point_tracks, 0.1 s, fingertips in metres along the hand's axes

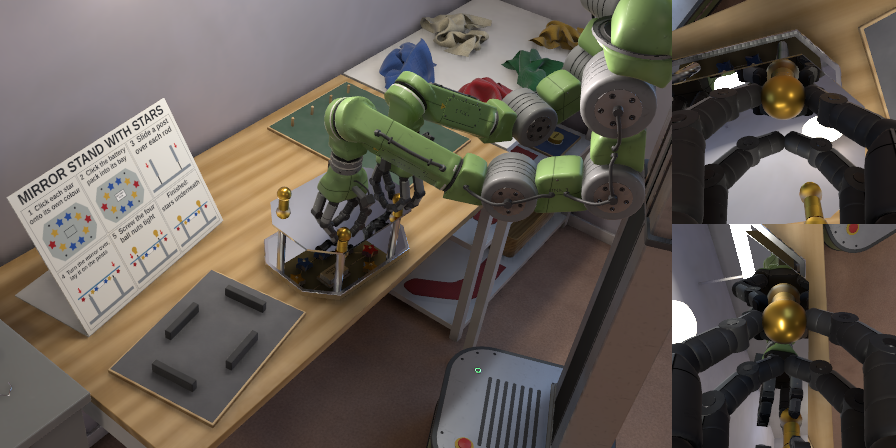R 119 -45 1678, -7 77 63, 69 50 -52, 25, tips 18 -20 146, 18 21 146, -18 7 142, -18 -7 142. L 5 8 1600, -9 77 63, -85 27 -45, 25, tips 18 19 147, 18 -21 147, -18 -6 142, -18 7 142. Base. Camera 1172, 8 -77 -64
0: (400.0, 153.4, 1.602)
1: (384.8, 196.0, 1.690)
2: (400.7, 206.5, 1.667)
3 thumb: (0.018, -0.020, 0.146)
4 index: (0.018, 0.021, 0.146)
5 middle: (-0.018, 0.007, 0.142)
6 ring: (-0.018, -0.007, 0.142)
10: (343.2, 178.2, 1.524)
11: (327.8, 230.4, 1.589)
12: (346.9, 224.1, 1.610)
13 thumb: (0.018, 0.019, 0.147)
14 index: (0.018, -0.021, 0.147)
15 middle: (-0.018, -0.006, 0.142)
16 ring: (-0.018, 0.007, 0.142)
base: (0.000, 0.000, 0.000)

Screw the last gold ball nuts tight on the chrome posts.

0: (397.9, 151.0, 1.608)
1: (388.4, 194.0, 1.695)
2: (392.8, 203.0, 1.673)
3 thumb: (0.018, -0.008, 0.142)
4 index: (0.018, 0.005, 0.140)
5 middle: (-0.018, 0.004, 0.141)
6 ring: (-0.018, -0.005, 0.141)
10: (348.2, 177.7, 1.526)
11: (334.6, 226.5, 1.600)
12: (349.6, 226.8, 1.604)
13 thumb: (0.018, 0.007, 0.142)
14 index: (0.018, -0.004, 0.141)
15 middle: (-0.018, -0.003, 0.140)
16 ring: (-0.018, 0.005, 0.141)
